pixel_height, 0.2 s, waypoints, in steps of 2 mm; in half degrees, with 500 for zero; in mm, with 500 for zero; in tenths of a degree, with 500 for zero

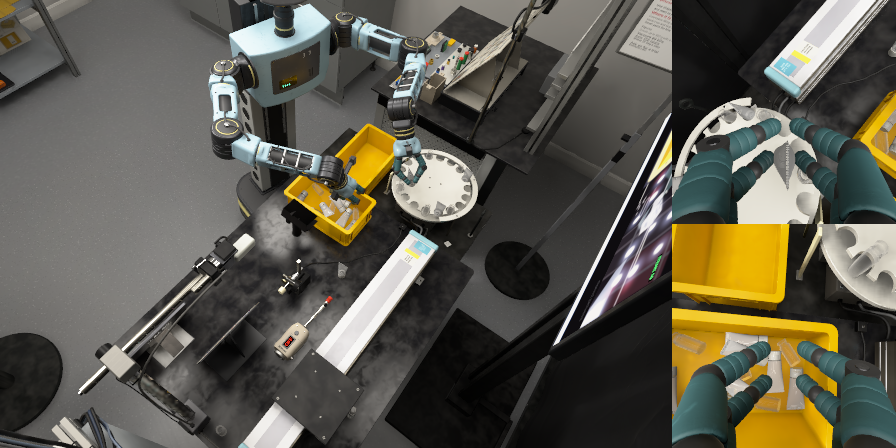R 112 1182 852, 34 90 28, 84 -15 -52, 23, tips 18 -20 131, 19 20 131, -19 20 131, -19 -20 131. L 297 1104 866, 25 80 -55, -97 25 -8, 6, tips 19 12 129, 19 -10 128, -19 -17 131, -19 18 131. Base. Camera 2110, 5 85 53, 100 -5 0

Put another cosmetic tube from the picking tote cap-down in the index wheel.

R349193464500500500499t500501499i500500500m500500500r500500500 L412182496492467524499t500500500i500500500m500509497r500492497 B500500500
